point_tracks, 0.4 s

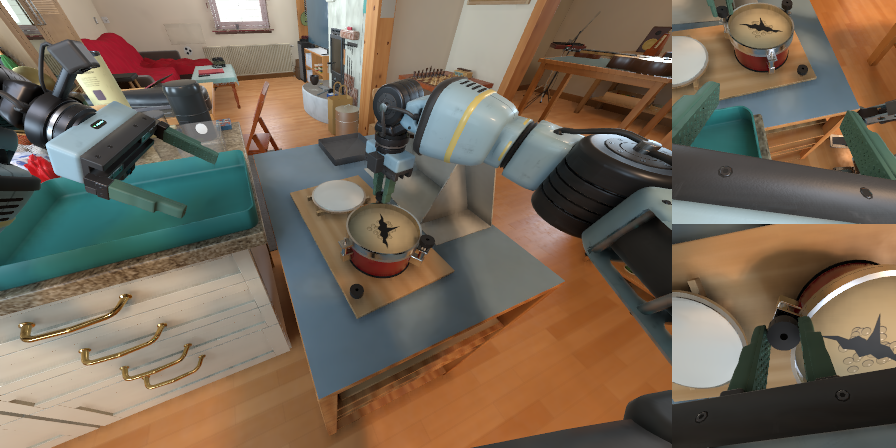R 114 -75 563, 0 72 69, 48 61 -63, 27. L -206 -65 328, 83 37 43, 0 76 -65, 110. Base. Head -7 44. Camera 454, 0 -72 -69
0: (389.0, 146.9, 0.480)
1: (375.3, 188.2, 0.578)
2: (386.7, 198.0, 0.548)
10: (85.6, 133.2, 0.276)
11: (171.7, 210.2, 0.285)
12: (209.4, 152.9, 0.370)
base: (0.000, 0.000, 0.000)
head: (-0.131, 0.764)

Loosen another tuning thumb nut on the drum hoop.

0: (388.9, 147.1, 0.480)
1: (376.8, 192.7, 0.564)
2: (384.9, 193.4, 0.562)
